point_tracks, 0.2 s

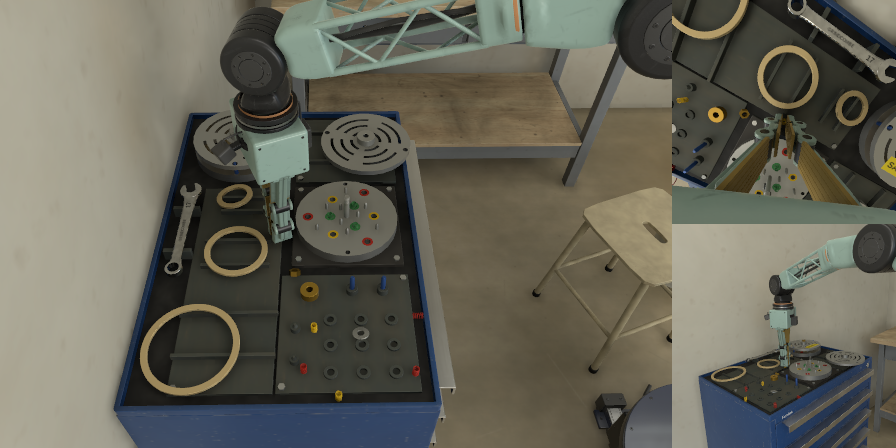R -98 5 978, 0 67 74, -40 -68 61, 8. Camera 763, 0 -67 -74
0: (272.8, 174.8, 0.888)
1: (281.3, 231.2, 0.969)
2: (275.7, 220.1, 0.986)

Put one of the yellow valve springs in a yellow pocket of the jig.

0: (275.7, 162.6, 0.869)
1: (283.2, 219.6, 0.952)
2: (279.1, 211.6, 0.964)
